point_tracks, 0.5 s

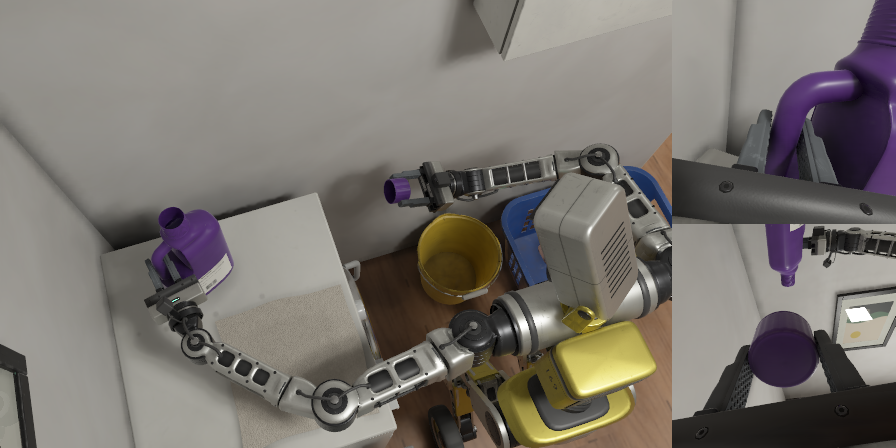R 148 -78 1522, -90 12 -42, 27 91 -31, 56. L -371 78 1368, -49 -78 38, 87 -45 20, 24. Camera 1475, -2 -40 -92
0: (441.9, 184.4, 1.572)
1: (394.1, 174.5, 1.534)
2: (403.9, 204.1, 1.510)
10: (180.2, 308.5, 1.322)
11: (166.6, 255.6, 1.372)
12: (147.1, 265.5, 1.364)

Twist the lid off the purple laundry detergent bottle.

0: (443.2, 192.7, 1.630)
1: (406.0, 183.0, 1.559)
2: (415.9, 208.7, 1.543)
10: (162.0, 313.9, 1.336)
11: (132.4, 269.9, 1.377)
12: (124.6, 276.0, 1.373)
